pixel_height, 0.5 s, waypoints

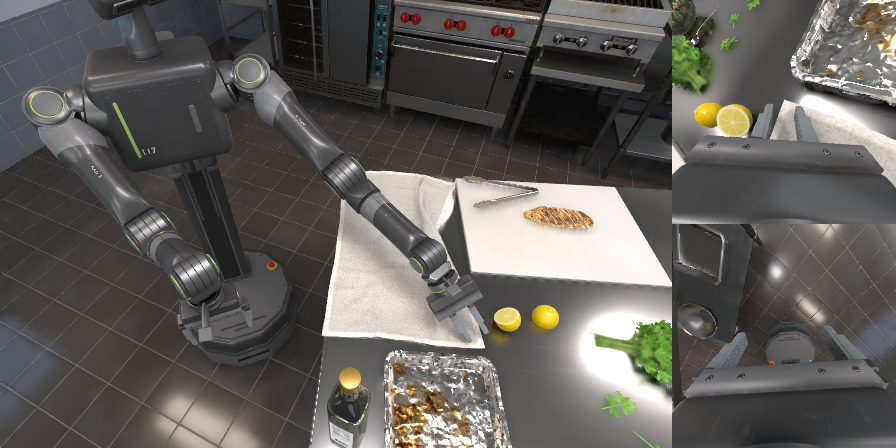R -260 763 394, 0 100 0, -94 0 -35, 110. L 307 802 403, 54 65 -54, -84 46 -28, 30. Camera 834, -1 73 68, 100 1 0

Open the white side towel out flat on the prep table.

R221328071 L470310070500497515500
